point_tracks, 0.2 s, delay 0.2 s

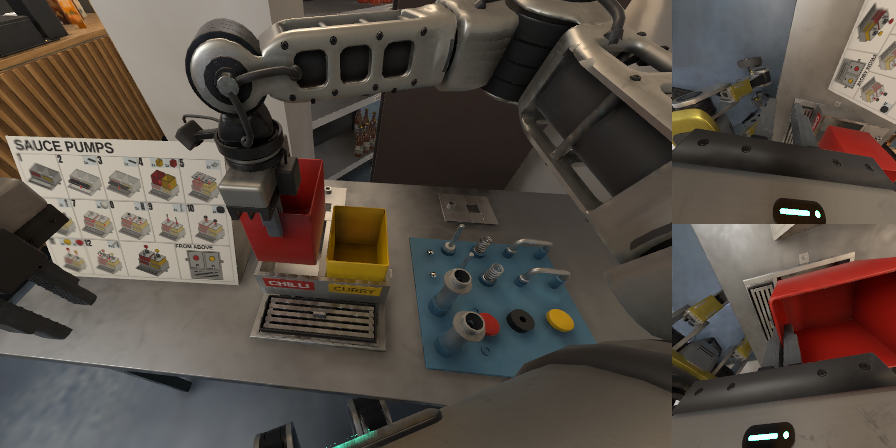R -90 3 370, 1 66 75, 9 -74 66, 3. L -262 84 237, 0 66 75, 10 -75 66, 22. Base. Head -17 49. Camera 1266, 0 -66 -75
0: (254.9, 155.8, 0.280)
1: (272.9, 230.9, 0.362)
2: (276.8, 219.6, 0.377)
10: (-103.9, 231.6, 0.147)
11: (80.1, 290.4, 0.251)
12: (44.1, 333.4, 0.223)
base: (0.000, 0.000, 0.000)
head: (-0.299, 0.851)

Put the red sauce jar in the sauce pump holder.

0: (257.0, 162.5, 0.287)
1: (274.4, 233.7, 0.371)
2: (277.7, 223.7, 0.384)
10: (-104.6, 232.5, 0.147)
11: (80.0, 290.8, 0.251)
12: (43.9, 334.0, 0.223)
